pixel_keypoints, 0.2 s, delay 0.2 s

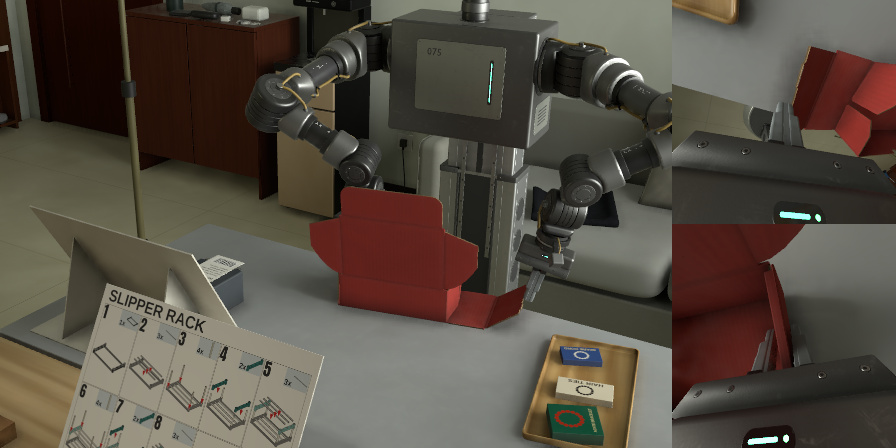R 32 129 1995, -15 99 -5, -95 -13 28, 20. L 409 149 1890, -24 86 45, -92 -35 19, 0. Base. Camera 1684, 1 -92 -39

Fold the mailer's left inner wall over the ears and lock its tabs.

R521515503521596500504592500 L703555509691630506703633504 B500500500
